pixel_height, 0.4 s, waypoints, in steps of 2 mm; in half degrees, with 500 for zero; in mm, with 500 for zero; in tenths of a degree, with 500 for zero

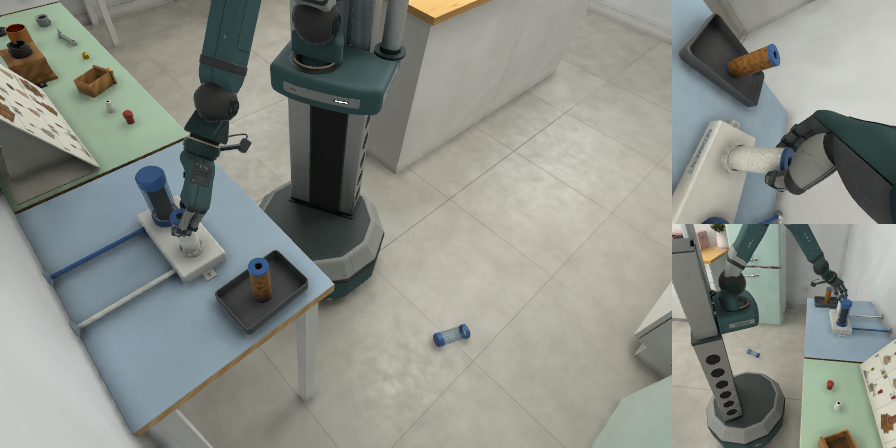R -262 641 499, -52 85 -11, 20 -1 -98, 29, tips 15 23 124, 21 68 126, 4 66 125. Base. Camera 1566, 4 78 62, 100 -6 0

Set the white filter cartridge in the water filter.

R181220462500500500518t500489500i500512500m500514500
